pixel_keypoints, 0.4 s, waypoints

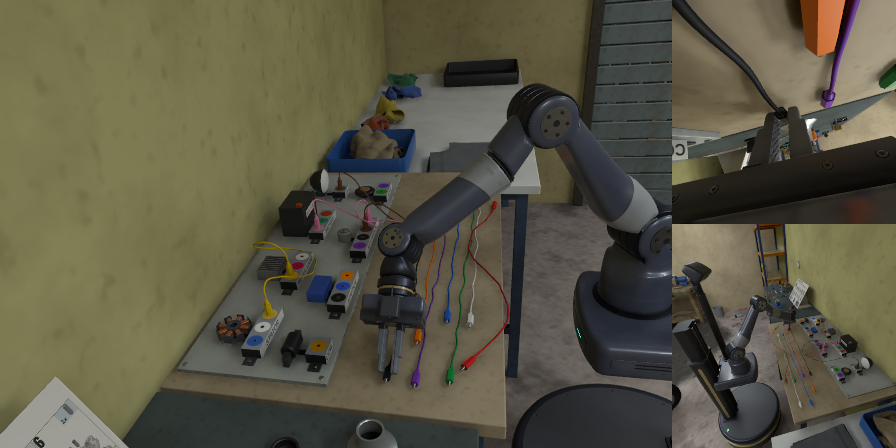R 90 246 947, -14 93 -35, 96 3 -29, 12. Base. Camera 684, -11 -88 -46

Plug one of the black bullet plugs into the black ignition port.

R546538459535643479546644491 B500500500
